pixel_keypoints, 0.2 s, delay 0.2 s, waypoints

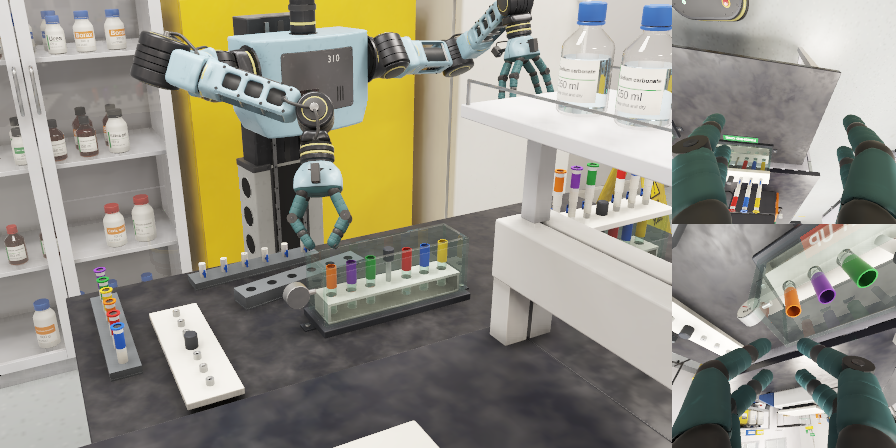R -26 28 1119, 5 99 -14, 100 -6 -7, 24, tips 19 -20 131, 19 21 131, -19 20 131, -19 -20 131. L 469 -325 1628, 16 97 16, 84 -22 49, 112, tips 19 66 131, 19 -66 131, -19 -66 131, -19 66 131. Base. Camera 615, -3 -93 -38

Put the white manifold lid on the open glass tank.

R420442437403547471421553454t500500500i500500500m500499500r500500500 L682229500706298500669308500 B500500500
